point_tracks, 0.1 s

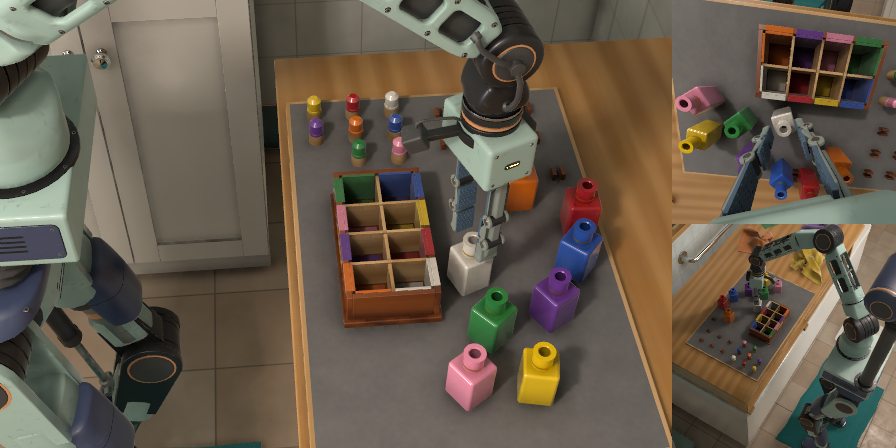R 163 7 1224, 1 66 76, -44 -67 59, 40. Base. Camera 1037, 0 -65 -76
0: (484.0, 156.9, 1.134)
1: (487.5, 246.4, 1.206)
2: (460.8, 211.8, 1.242)
base: (0.000, 0.000, 0.000)

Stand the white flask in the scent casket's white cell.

0: (482.6, 165.2, 1.143)
1: (486.1, 253.5, 1.216)
2: (459.6, 218.9, 1.252)
